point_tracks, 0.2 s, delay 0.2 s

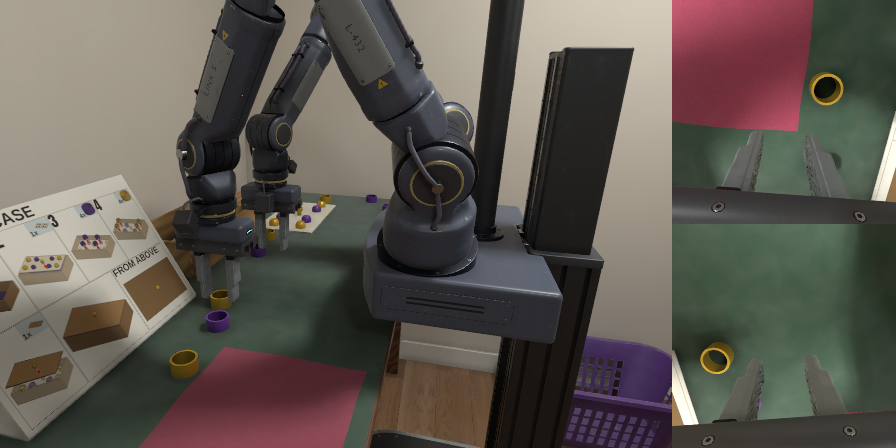R -130 39 900, -1 95 31, 97 9 -24, 36. L -185 106 697, -1 95 32, -97 -9 24, 36. Base. Camera 464, 2 -95 -32
0: (270.0, 184.8, 0.863)
1: (259.5, 240.3, 0.907)
2: (284.8, 243.1, 0.894)
10: (213.3, 218.2, 0.659)
11: (203.2, 287.5, 0.704)
12: (234.9, 292.1, 0.691)
base: (0.000, 0.000, 0.000)

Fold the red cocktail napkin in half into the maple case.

0: (270.0, 184.9, 0.861)
1: (259.4, 240.6, 0.905)
2: (284.8, 243.4, 0.892)
10: (213.2, 218.8, 0.657)
11: (203.0, 288.3, 0.702)
12: (234.8, 292.8, 0.689)
base: (-0.055, 0.100, 0.000)
